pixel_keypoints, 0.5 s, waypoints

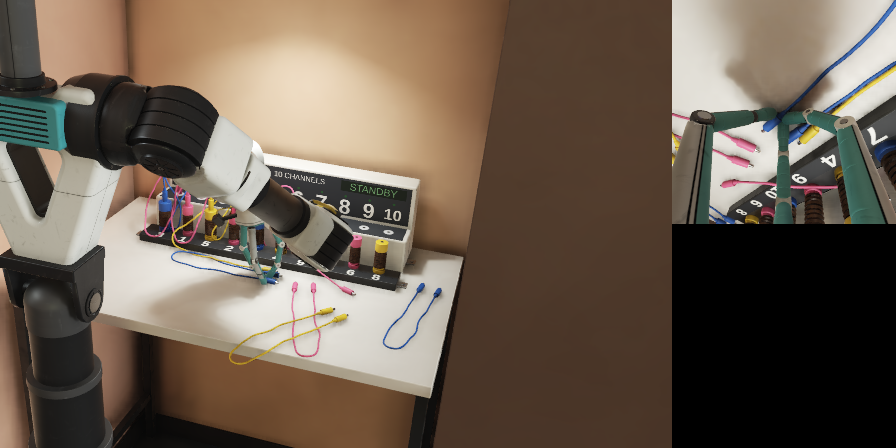R -166 125 1710, 13 91 38, 9 -40 91, 4, tips 0 -17 197, 2 1 196, -5 2 197. Base. Camera 864, 8 -90 -43

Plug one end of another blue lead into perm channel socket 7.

R421495494428573485432558501t500523492i475486486m531483484 B500500500
